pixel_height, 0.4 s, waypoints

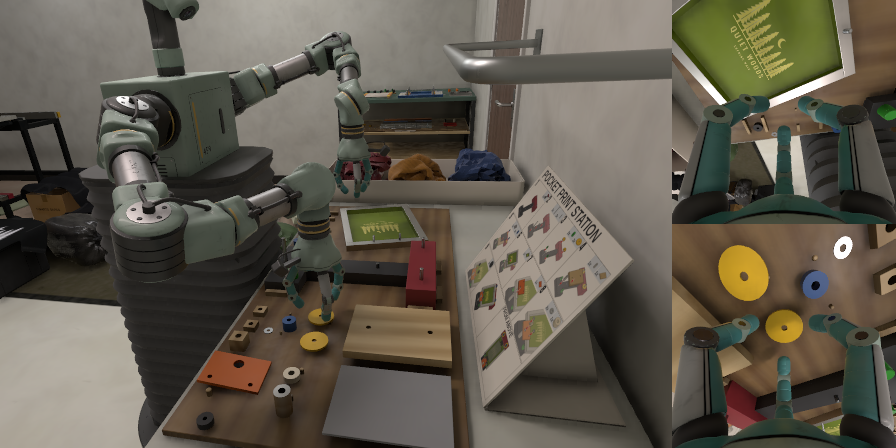R -58 466 709, 0 100 0, -31 0 95, 64, tips 0 -40 147, 35 20 146, -35 20 147. L 33 380 1143, 0 100 0, 14 0 -99, 39, tips 0 27 147, 24 -14 146, -24 -14 146. Base. Camera 521, -2 39 92, 100 6 0

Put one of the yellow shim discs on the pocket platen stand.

R320313029500500500490t500505500i496498500m505497500 L354189140500500500499t500500500i500500500m500500500 B500500500
